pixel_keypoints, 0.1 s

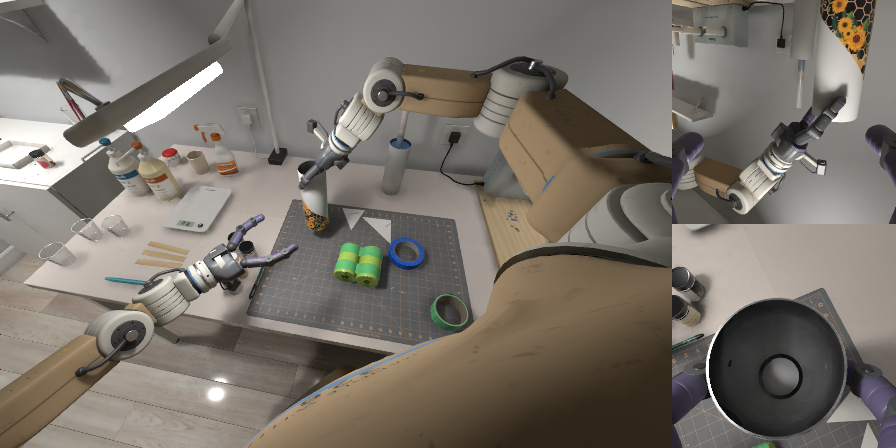R -60 -128 664, -46 33 82, 58 -59 56, 66, tips 0 -46 145, 0 37 146. L -138 20 547, 73 -50 46, -68 -49 55, 115, tips 0 66 146, 0 -66 147. Camera 1431, 0 -64 -76

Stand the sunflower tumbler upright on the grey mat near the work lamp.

R494389549468428564487413539t500544487i500442470 L387559500423493497454536503t500500500i500500500
